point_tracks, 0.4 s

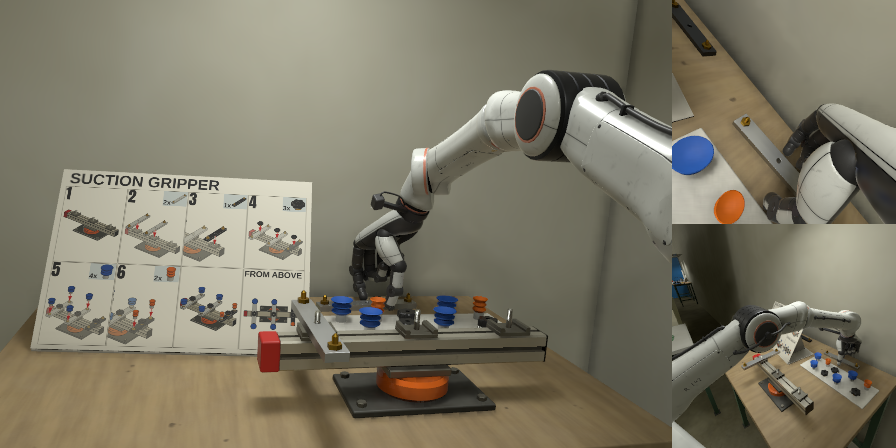R 81 151 1210, -1 100 8, -55 -8 83, 42, tips 22 23 172, 21 110 174, 9 62 105, -14 57 94, -31 56 85. Base. Camera 363, 6 -99 -16
0: (376.0, 238.3, 1.200)
1: (384.3, 299.8, 1.184)
2: (365.9, 294.3, 1.235)
3: (0.022, 0.023, 0.172)
4: (0.021, 0.110, 0.174)
5: (0.009, 0.062, 0.105)
6: (-0.014, 0.057, 0.094)
7: (-0.031, 0.056, 0.085)
base: (0.000, 0.000, 0.000)

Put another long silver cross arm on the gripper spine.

0: (382.4, 230.9, 1.205)
1: (384.5, 291.3, 1.200)
2: (375.0, 286.2, 1.241)
3: (0.023, 0.037, 0.164)
4: (0.022, 0.102, 0.172)
6: (-0.014, 0.057, 0.092)
7: (-0.030, 0.056, 0.083)
